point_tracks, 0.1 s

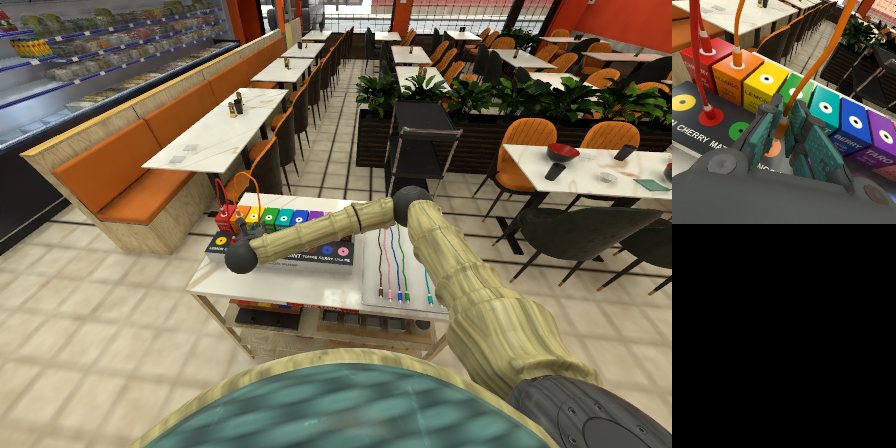R -275 19 849, -10 -31 95, 99 -10 7, 14. Base. Head -11 46. Camera 1689, 0 -70 -72
0: (251.0, 240.9, 0.735)
1: (254.2, 228.7, 0.848)
2: (263.8, 227.8, 0.850)
base: (0.000, 0.000, 0.000)
head: (-0.196, 0.801)

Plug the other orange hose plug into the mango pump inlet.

0: (249.3, 252.8, 0.759)
1: (257.0, 232.9, 0.863)
2: (262.4, 232.9, 0.863)
